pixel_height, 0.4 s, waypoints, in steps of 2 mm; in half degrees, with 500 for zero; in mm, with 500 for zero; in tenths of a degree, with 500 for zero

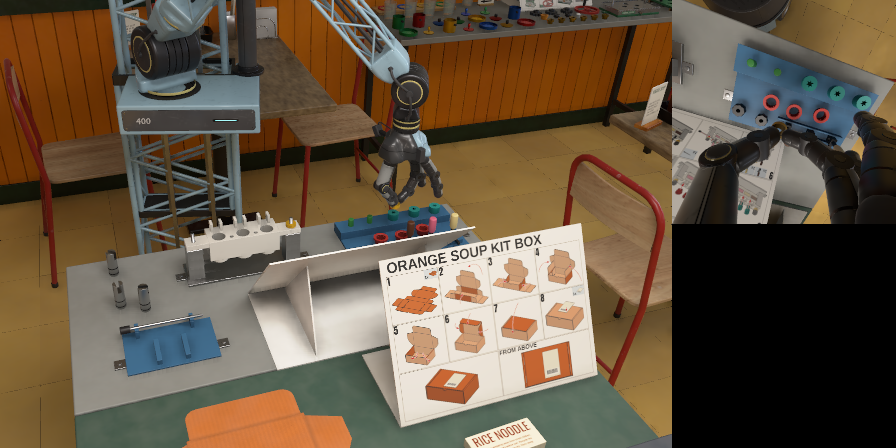R 176 848 1411, -1 100 -1, 82 1 58, 0, tips 0 -17 174, 30 99 175, 0 7 173, -30 99 175. Base. Camera 1786, 2 55 83, 100 -3 0

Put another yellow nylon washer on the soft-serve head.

R358199473500500502499t500515493i500497501m500479488r500497501
